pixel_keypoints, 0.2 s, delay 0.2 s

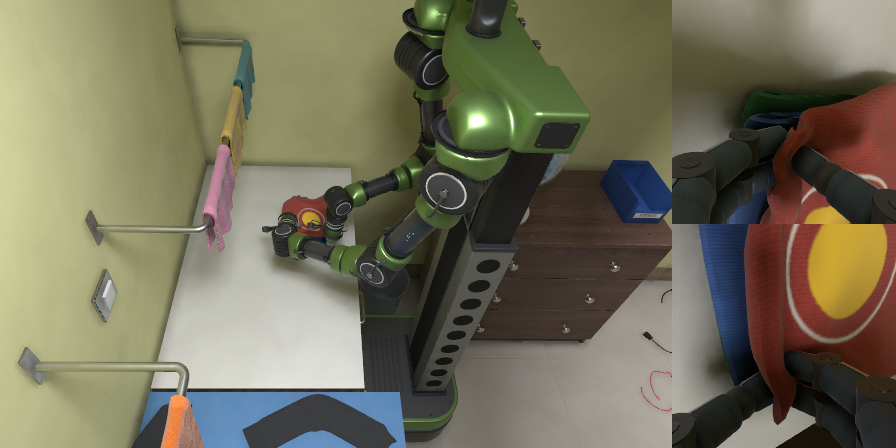R -24 31 1646, -13 14 98, 4 -99 14, 2, tips 0 -11 144, 12 7 146, -12 8 146. L -154 31 1639, 2 21 98, -5 -98 22, 1, tips 0 12 144, 12 -6 147, -12 -7 145. Base. Camera 2075, 5 -68 -73

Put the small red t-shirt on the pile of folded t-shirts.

R496508500492516500492511499t500529483i500475486m500475486 L452503499455511499456516500t500470482i500528484m500522488 B500500500
